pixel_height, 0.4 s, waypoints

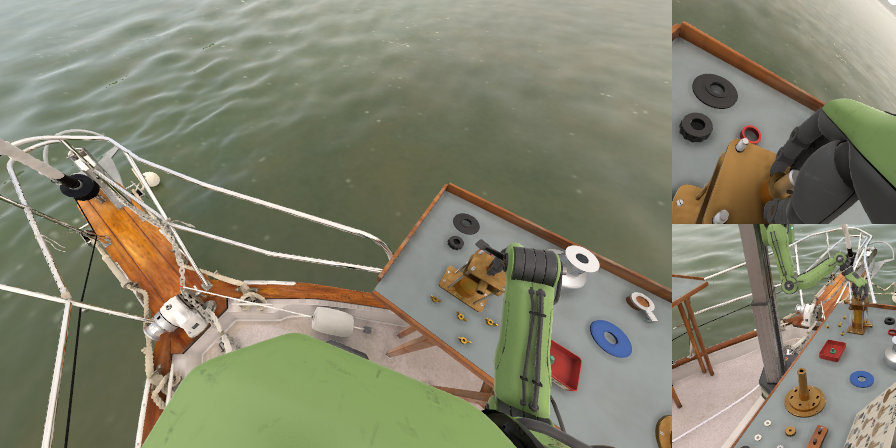R 442 587 242, 2 100 0, 79 -2 62, 21, tips 14 28 124, 23 63 125, 5 63 126, -10 43 55. Base. Camera 772, 0 83 55, 100 0 0

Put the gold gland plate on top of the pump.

R494267185500500500507t500496500i499504500m500504501r500500500 B500500500
